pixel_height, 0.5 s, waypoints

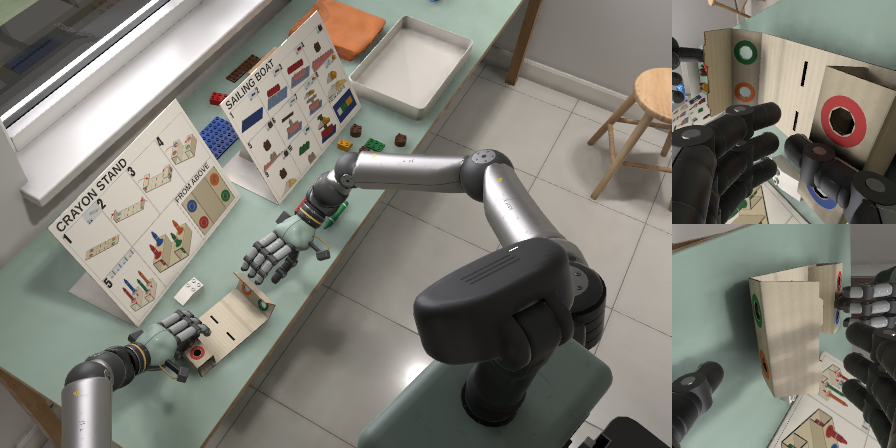R -110 1248 813, -59 57 -57, -41 -82 -40, 86, tips 0 -53 145, 23 51 147, 0 50 147, -23 50 146. L -248 1264 678, 55 53 65, -34 85 -40, 3, tips 0 10 144, 23 -11 147, 0 -11 147, -23 -11 147. Base. Camera 1336, 3 79 61, 100 -3 0

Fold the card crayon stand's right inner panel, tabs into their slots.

R260280076500500500500t500500500i500500500m500500500r500500500 L192333072499500498522t500523505i500500500m500500500r500500500 B500500500
